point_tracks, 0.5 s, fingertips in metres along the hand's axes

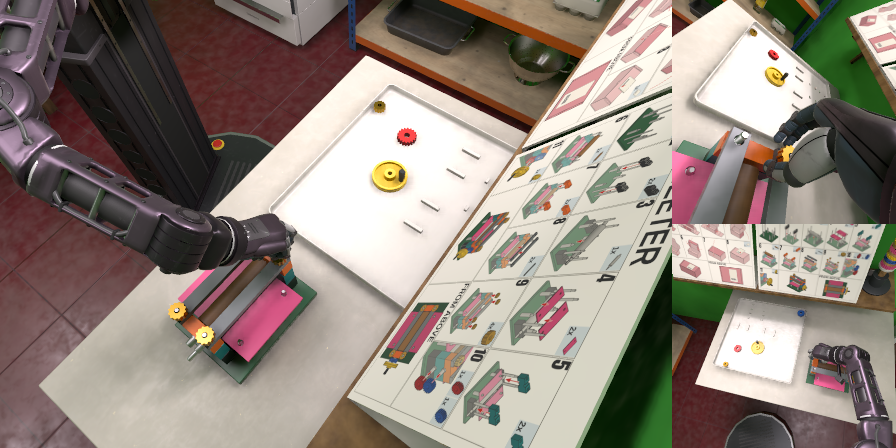R -106 41 735, 5 48 88, 80 -54 25, 24, tips 16 24 104, 20 58 105, 5 62 106, -8 34 55, -18 33 50. Base. Camera 802, -4 -48 -88
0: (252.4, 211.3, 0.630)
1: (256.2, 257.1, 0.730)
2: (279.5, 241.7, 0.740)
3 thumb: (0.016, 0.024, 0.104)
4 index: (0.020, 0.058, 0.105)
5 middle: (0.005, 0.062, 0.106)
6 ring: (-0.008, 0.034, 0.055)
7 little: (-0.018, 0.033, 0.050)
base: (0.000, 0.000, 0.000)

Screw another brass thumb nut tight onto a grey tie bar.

0: (262.0, 218.4, 0.626)
1: (264.1, 263.5, 0.725)
2: (287.8, 247.7, 0.737)
3 thumb: (0.014, 0.021, 0.104)
5 middle: (0.005, 0.055, 0.104)
